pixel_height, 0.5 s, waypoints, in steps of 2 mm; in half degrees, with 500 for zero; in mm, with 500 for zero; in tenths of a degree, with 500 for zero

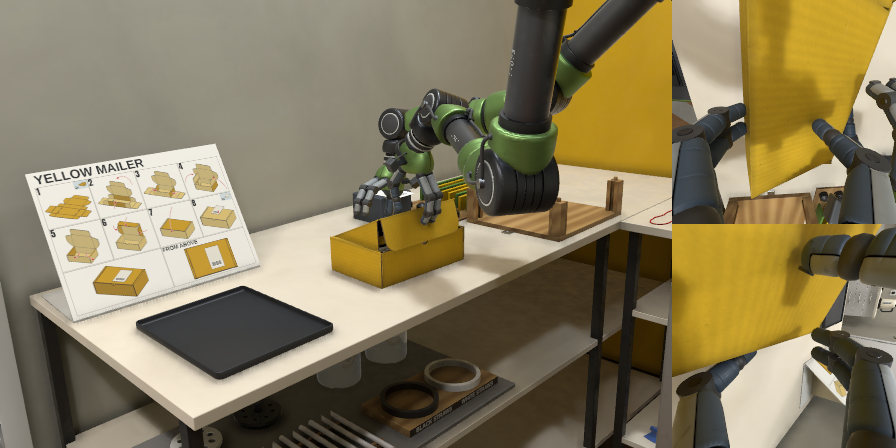R 58 417 1457, -48 64 -60, -40 -77 -50, 60, tips 0 -39 145, 12 38 147, -12 38 146. L 144 379 1380, -6 100 7, -64 -9 77, 71, tips 0 40 146, 12 -47 146, -12 -48 146. Base. Camera 1306, -1 28 96, 100 5 0

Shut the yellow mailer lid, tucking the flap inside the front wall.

R369219445500500500501t500501501i500500500m500500500 L409211462506500505486t500499500i500505500m500505500 B500500500
